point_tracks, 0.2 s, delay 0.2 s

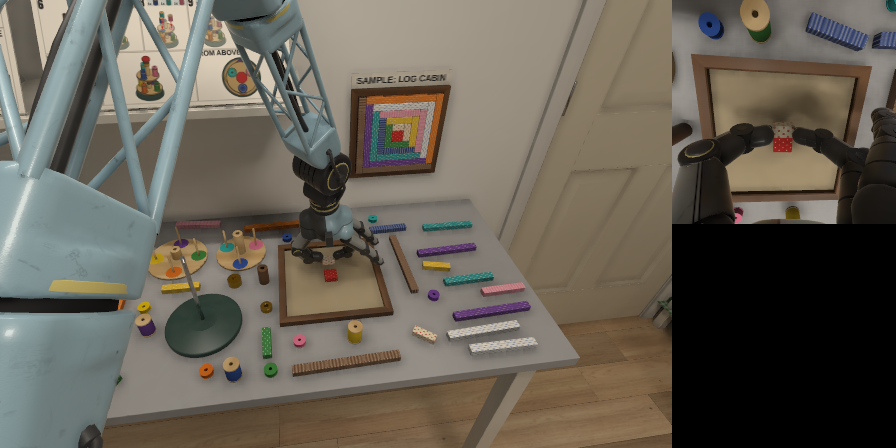R -17 80 914, 3 67 74, 99 -12 7, 22, tips 0 -24 158, 30 115 164, 0 20 160, -30 115 165. Camera 679, 1 -78 -63
0: (325.2, 223.1, 0.825)
1: (318.9, 258.1, 0.912)
2: (336.3, 255.8, 0.915)
3: (0.000, -0.024, 0.158)
4: (0.030, 0.115, 0.164)
5: (0.000, 0.020, 0.160)
6: (-0.030, 0.115, 0.165)

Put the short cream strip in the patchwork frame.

0: (326.3, 231.4, 0.832)
1: (320.9, 264.5, 0.921)
2: (336.8, 262.4, 0.924)
3: (0.000, -0.023, 0.157)
4: (0.030, 0.115, 0.165)
5: (0.000, 0.018, 0.159)
